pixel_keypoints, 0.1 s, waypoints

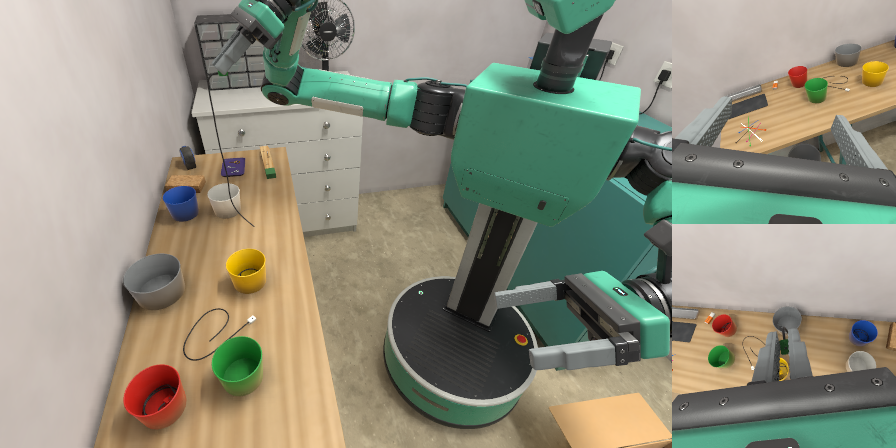R -204 -286 656, -68 71 16, -45 -58 67, 11. L 219 119 433, -96 20 17, 11 -31 95, 110. Camera 693, 0 -76 -65

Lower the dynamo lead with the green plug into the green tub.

R429174494386257499384252488 L796625498666608500706703501
